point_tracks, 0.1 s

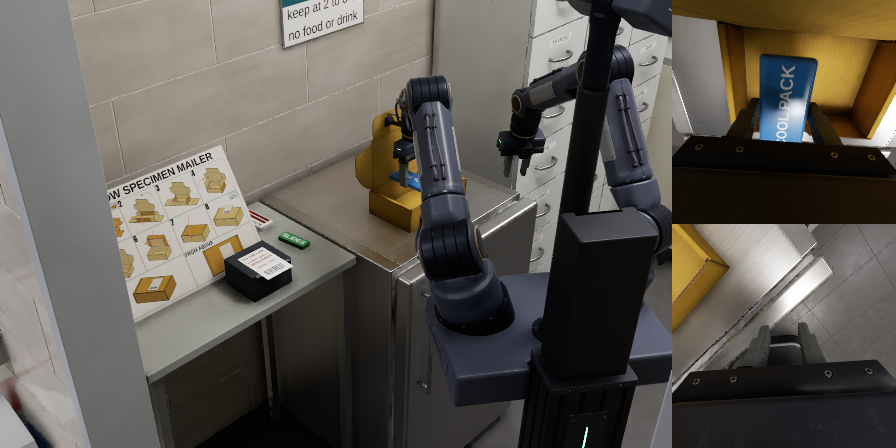R 472 -139 2042, 0 72 69, 99 -9 9, 34. L 206 -123 2085, 2 85 53, 72 -38 58, 58. Base. Camera 1122, -2 -85 -53
0: (521.6, 133.7, 1.959)
1: (504.1, 171.1, 2.039)
2: (523.9, 169.4, 2.044)
10: (413.0, 136.8, 2.021)
11: (421.0, 172.2, 2.107)
12: (401.9, 182.2, 2.062)
base: (0.000, 0.000, 0.000)

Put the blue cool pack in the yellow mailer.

0: (521.7, 133.7, 1.959)
1: (504.1, 171.1, 2.039)
2: (523.9, 169.4, 2.044)
10: (412.2, 140.0, 2.027)
11: (419.8, 175.5, 2.112)
12: (401.7, 185.0, 2.070)
